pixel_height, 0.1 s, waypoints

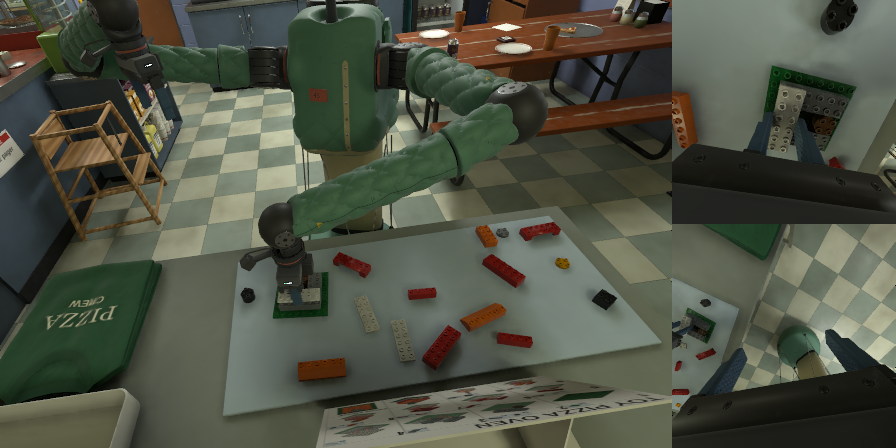R -450 330 818, 0 100 0, -73 0 68, 110. L -138 657 509, 0 100 0, -1 0 100, 31. Base. Camera 715, -5 66 75, 100 8 0

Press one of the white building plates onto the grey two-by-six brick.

R156107385500500500500 L297292058500499500469 B500500500
